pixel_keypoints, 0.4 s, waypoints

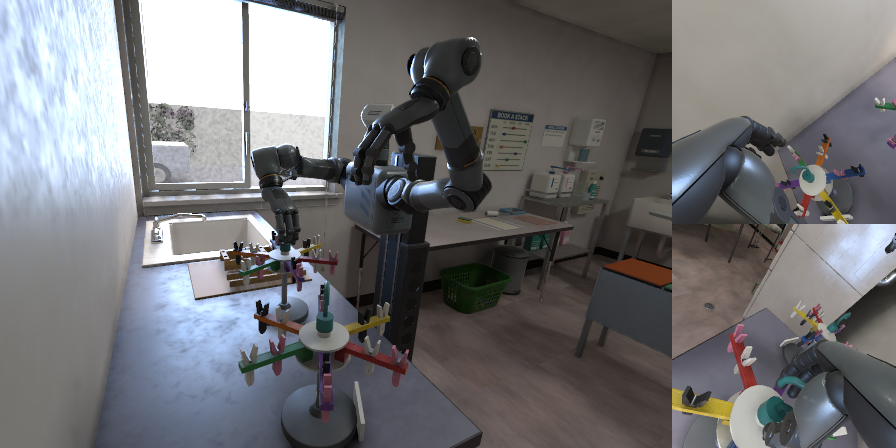R -138 34 906, -6 96 28, 55 27 -79, 40, tips 17 18 124, 26 75 125, 6 75 125, -15 75 121. L 89 -87 586, -6 96 28, 90 -7 44, 96, tips 17 13 122, 29 -106 123, 6 -107 125, -18 -107 121. Base. Camera 535, 6 -96 -28

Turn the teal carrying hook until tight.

R450463506444522502453531509t500501500i500499500m500499500r500499500 L556319500 B500500500
